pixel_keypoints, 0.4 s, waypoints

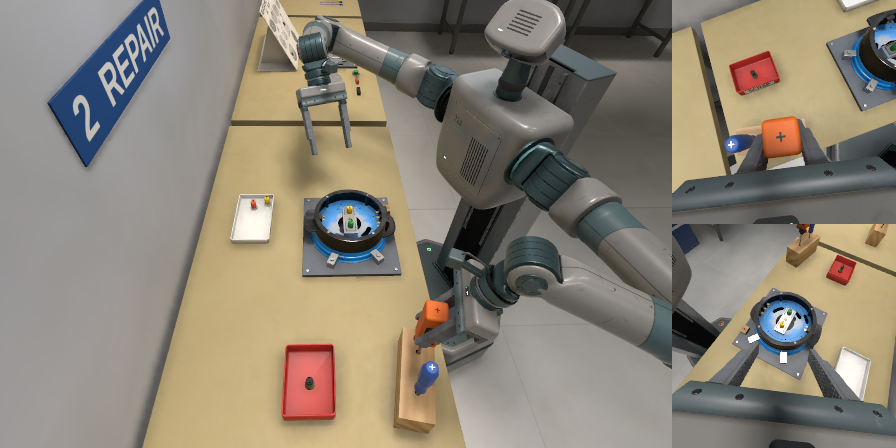R -13 -216 1042, 19 95 25, -93 26 -28, 91. L 171 205 723, -44 55 71, 18 -72 67, 42. Base. Camera 839, 3 -67 -74

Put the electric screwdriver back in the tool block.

L624627525584645517584680527 B500500500
